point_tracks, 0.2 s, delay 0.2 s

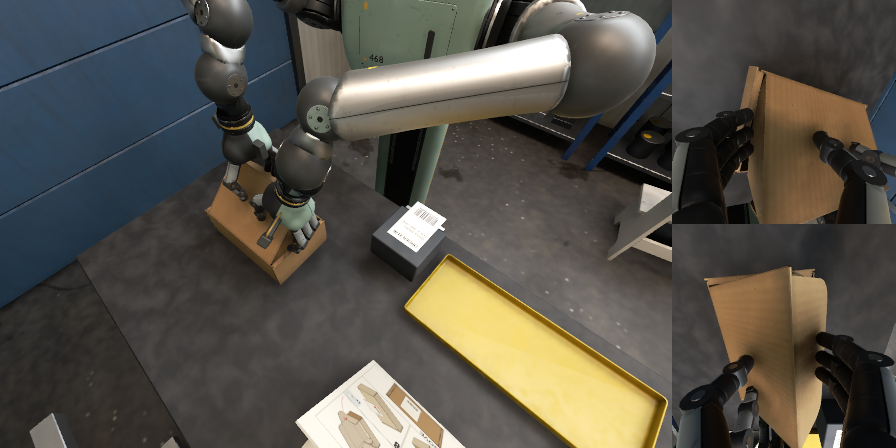R -167 -90 655, 4 58 82, 65 -63 42, 71, tips 0 -44 145, 23 44 146, 0 44 146, -23 44 147. L -115 6 619, -30 39 87, -84 -54 -5, 68, tips 0 43 145, 23 -42 146, 0 -43 146, -23 -43 147. Base. Camera 632, -5 -57 -82
0: (241.9, 136.3, 0.557)
1: (241.4, 193.8, 0.636)
2: (273.3, 169.6, 0.674)
3: (0.000, -0.044, 0.145)
4: (0.023, 0.044, 0.146)
5: (0.000, 0.044, 0.146)
6: (-0.023, 0.044, 0.147)
10: (288.9, 198.9, 0.515)
11: (260.5, 214.2, 0.617)
12: (297.0, 237.5, 0.621)
13: (0.000, 0.043, 0.145)
14: (0.023, -0.042, 0.146)
15: (0.000, -0.043, 0.146)
16: (-0.023, -0.043, 0.147)
base: (0.000, 0.000, 0.000)

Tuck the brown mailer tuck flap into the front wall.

0: (238.2, 151.2, 0.568)
1: (239.6, 205.1, 0.650)
2: (270.0, 180.7, 0.685)
4: (0.023, 0.043, 0.147)
5: (0.000, 0.042, 0.147)
6: (-0.023, 0.042, 0.146)
10: (296.8, 196.3, 0.483)
11: (265.6, 213.1, 0.585)
12: (303.8, 237.4, 0.589)
16: (-0.023, -0.041, 0.146)
